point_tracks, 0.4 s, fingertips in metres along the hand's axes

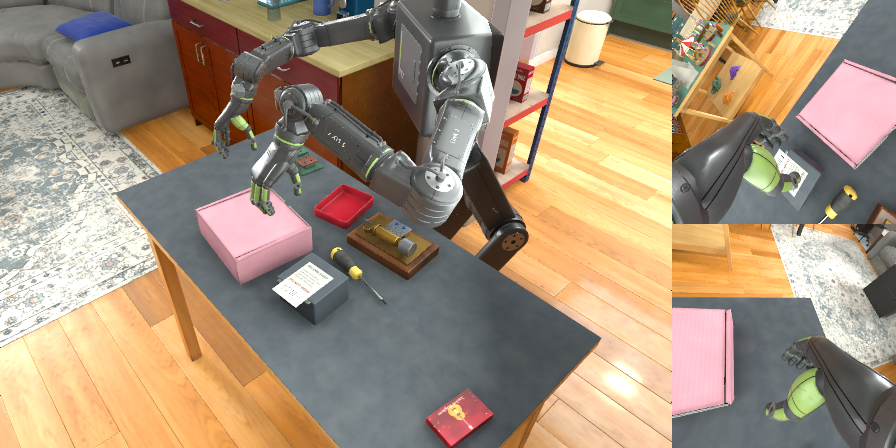R -266 -203 1394, 27 84 48, -96 22 17, 70, tips 15 4 124, 21 89 125, 4 89 126, -12 90 122, -27 88 110. L -114 -57 1080, 26 68 69, 90 -42 8, 50, tips 15 -14 124, 21 -79 125, 4 -79 125, -12 -79 121, -28 -82 110. Base. Camera 898, -1 -76 -65
0: (221.0, 107.4, 1.337)
1: (253.1, 144.8, 1.387)
2: (222.6, 152.8, 1.402)
3 thumb: (0.015, 0.004, 0.124)
4 index: (0.021, 0.089, 0.125)
5 middle: (0.004, 0.089, 0.126)
6 ring: (-0.012, 0.090, 0.122)
7 little: (-0.027, 0.088, 0.110)
10: (261.0, 152.1, 0.998)
11: (296.2, 189.3, 1.083)
12: (266.0, 203.0, 1.077)
13 thumb: (0.015, -0.014, 0.124)
14 index: (0.021, -0.079, 0.125)
15 middle: (0.004, -0.079, 0.125)
16 ring: (-0.012, -0.079, 0.121)
17 little: (-0.028, -0.082, 0.110)
base: (0.000, 0.000, 0.000)

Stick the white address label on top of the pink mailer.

0: (220.8, 107.7, 1.336)
1: (252.9, 145.1, 1.385)
2: (222.5, 153.1, 1.401)
4 index: (0.021, 0.090, 0.125)
5 middle: (0.004, 0.088, 0.125)
7 little: (-0.028, 0.091, 0.108)
10: (256.7, 165.1, 0.988)
11: (294.8, 198.0, 1.076)
12: (265.3, 214.1, 1.071)
13 thumb: (0.015, -0.013, 0.124)
